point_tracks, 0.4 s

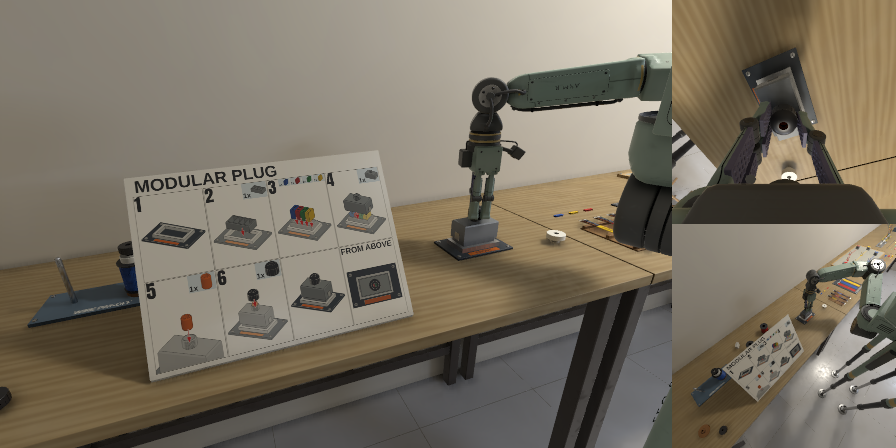R 325 -37 809, 5 92 38, 6 -39 92, 32. Base. Camera 390, -5 -92 -38
0: (481.4, 155.3, 0.763)
1: (479.2, 211.0, 0.785)
2: (472.3, 203.3, 0.833)
base: (0.000, 0.000, 0.000)

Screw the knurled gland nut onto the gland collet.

0: (481.3, 156.7, 0.764)
1: (480.2, 213.4, 0.779)
2: (471.1, 203.4, 0.841)
